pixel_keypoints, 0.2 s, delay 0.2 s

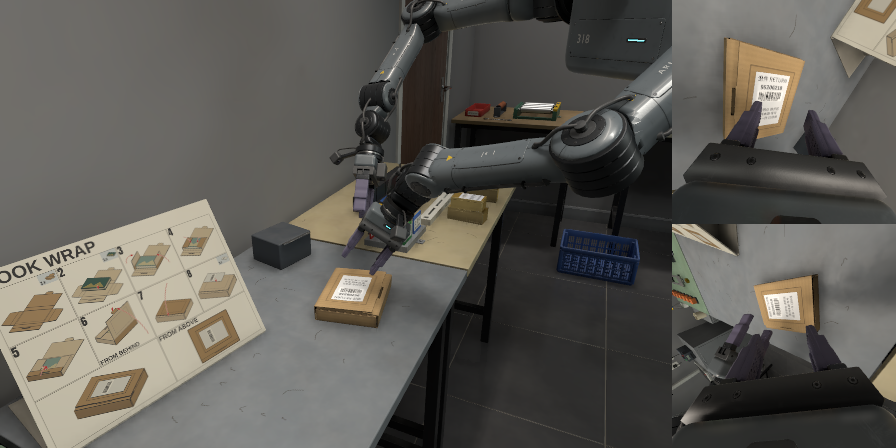R 63 -33 1133, -13 97 -20, 23 22 95, 60. L 54 76 1036, -51 75 42, -84 -54 -5, 60. Base. Camera 1392, -2 -92 -38

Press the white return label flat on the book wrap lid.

R531406500 L543524496497569496528599496 B500500500
